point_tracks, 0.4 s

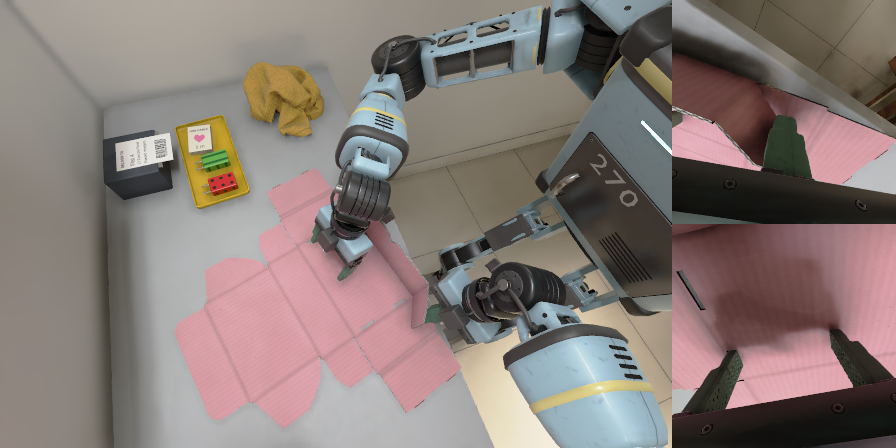R -14 68 662, -27 54 80, 57 76 -32, 90. L 174 177 599, -43 41 80, 54 83 -14, 0. Base. Camera 646, 5 -42 -91
0: (345.4, 225.0, 0.566)
1: (314.3, 235.1, 0.679)
2: (343.4, 276.1, 0.644)
10: (474.9, 302.2, 0.502)
11: (428.6, 319.5, 0.598)
12: (422.6, 310.4, 0.600)
base: (0.000, 0.000, 0.000)

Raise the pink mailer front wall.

0: (345.6, 226.8, 0.576)
1: (316.0, 236.5, 0.690)
2: (344.8, 276.7, 0.654)
10: (431.8, 300.6, 0.495)
11: (398.2, 298.7, 0.609)
12: (393.2, 290.0, 0.609)
